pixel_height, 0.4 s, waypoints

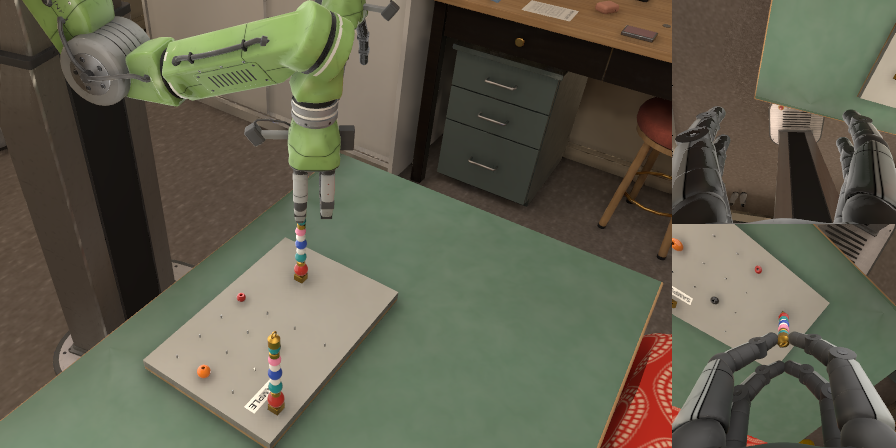R -11 569 726, 0 100 0, -5 0 100, 10, tips 18 -13 146, 18 13 147, -18 6 144, -18 -6 144. L 28 503 1026, 0 100 0, -34 0 -94, 126, tips 18 74 147, 18 -74 147, -18 -74 147, -18 74 147. Base. Camera 726, 2 63 77, 100 -4 0

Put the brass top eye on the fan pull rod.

R308214157500603500490t500507497i500488496m500495498r500505498 L340072223 B500500500
